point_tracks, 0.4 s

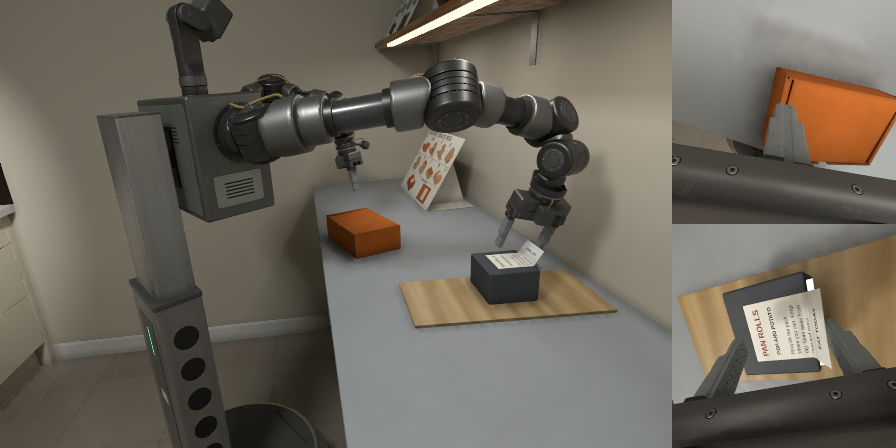R 408 44 933, -18 83 53, 98 15 10, 80. L 69 -126 1440, 25 95 16, 36 6 -93, 0. Base. Camera 490, -8 -95 -31
0: (542.0, 196.4, 0.869)
1: (497.1, 239.5, 0.928)
2: (539.4, 245.9, 0.938)
10: (346.4, 152.1, 1.421)
11: (356.2, 186.3, 1.431)
12: (353.8, 186.4, 1.450)
base: (0.000, 0.000, 0.000)

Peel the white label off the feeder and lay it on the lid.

0: (548.1, 198.1, 0.870)
1: (513.7, 242.7, 0.932)
2: (534.3, 245.8, 0.937)
10: (346.4, 152.1, 1.421)
11: (356.1, 186.3, 1.431)
12: (353.8, 186.4, 1.449)
